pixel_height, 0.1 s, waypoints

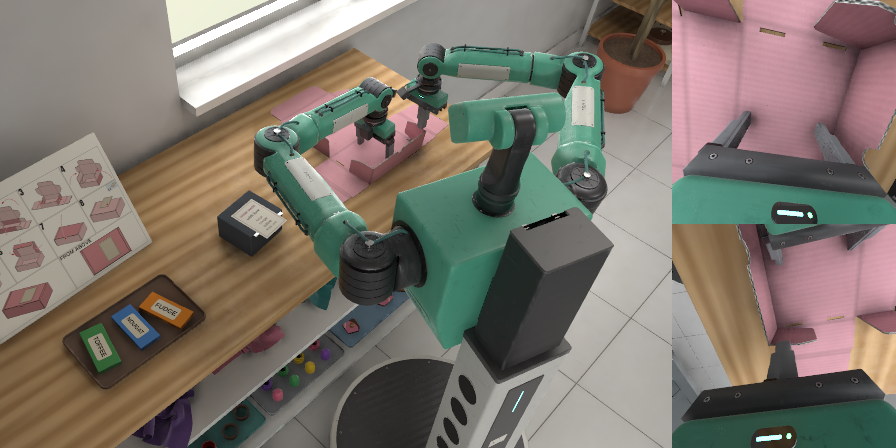R 307 1214 1503, 2 100 0, -73 2 68, 0. L 177 1277 1459, 10 99 11, 73 0 -68, 94. Base. Camera 1293, 4 74 67, 100 -5 0

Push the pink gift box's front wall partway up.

R421124074500500500500 L373152000500500500500 B500500500
